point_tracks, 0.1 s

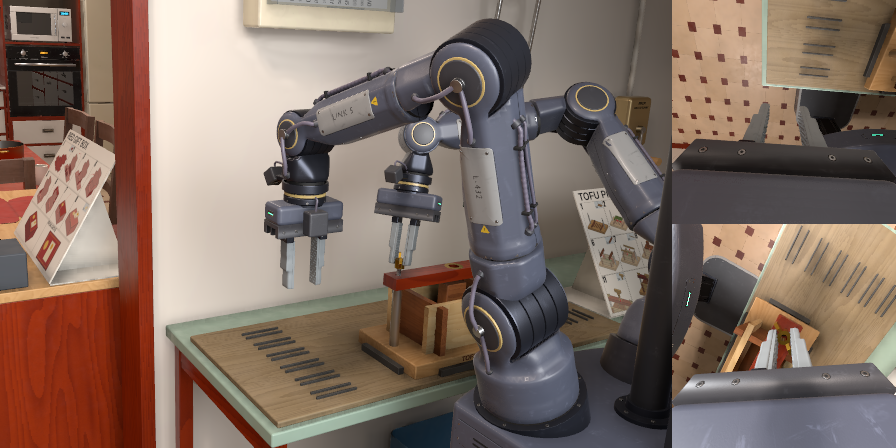R 117 61 1334, -15 99 1, -91 -14 39, 16. L -52 82 1129, -5 97 26, 85 -10 52, 37. Base. Camera 1402, 5 -97 -25
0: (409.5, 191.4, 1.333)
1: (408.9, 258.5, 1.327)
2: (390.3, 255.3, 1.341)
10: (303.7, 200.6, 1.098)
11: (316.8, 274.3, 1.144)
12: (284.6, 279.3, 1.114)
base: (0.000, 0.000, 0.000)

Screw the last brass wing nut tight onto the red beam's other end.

0: (409.3, 193.9, 1.334)
1: (404.6, 260.3, 1.332)
2: (394.2, 258.5, 1.340)
10: (303.8, 200.6, 1.098)
11: (316.8, 274.3, 1.144)
12: (284.5, 279.3, 1.114)
